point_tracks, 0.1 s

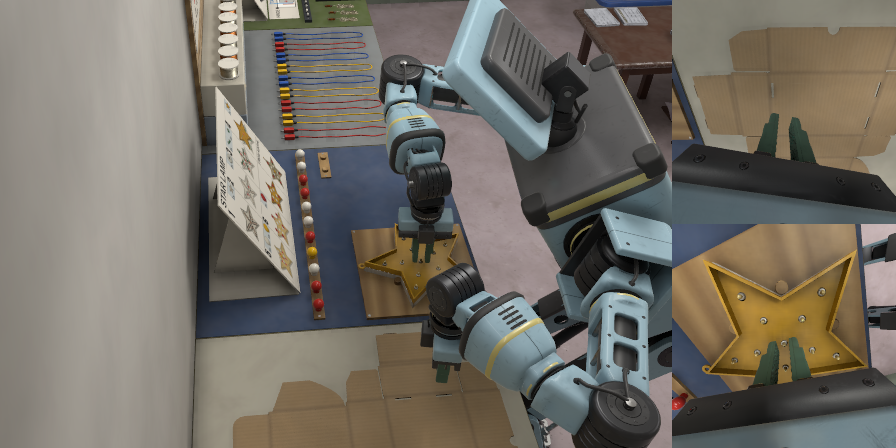R 186 69 1690, -1 74 67, 100 3 -1, 16. L 189 260 1376, -1 74 67, -13 66 -74, 16. Base. Camera 1222, 1 -74 -67
0: (425.3, 213.5, 1.610)
1: (412.1, 254.7, 1.690)
2: (428.6, 255.1, 1.690)
10: (448.4, 325.2, 1.295)
11: (441.1, 377.9, 1.362)
12: (441.6, 361.4, 1.389)
base: (0.000, 0.000, 0.000)

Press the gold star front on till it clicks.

0: (424.9, 216.4, 1.615)
1: (411.8, 257.3, 1.696)
2: (428.2, 257.8, 1.695)
